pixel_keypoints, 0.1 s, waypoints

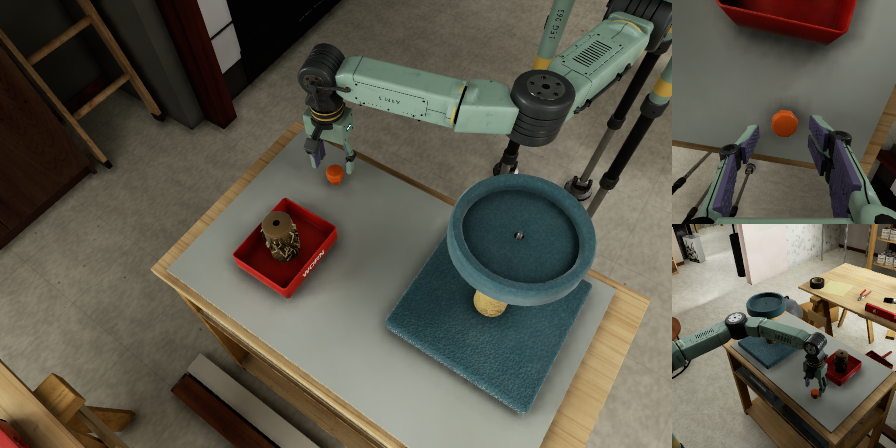R -5 -135 1081, 8 53 84, -90 -32 29, 62. Camera 922, -8 -53 -85

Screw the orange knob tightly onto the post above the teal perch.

R493354513513419513482404510
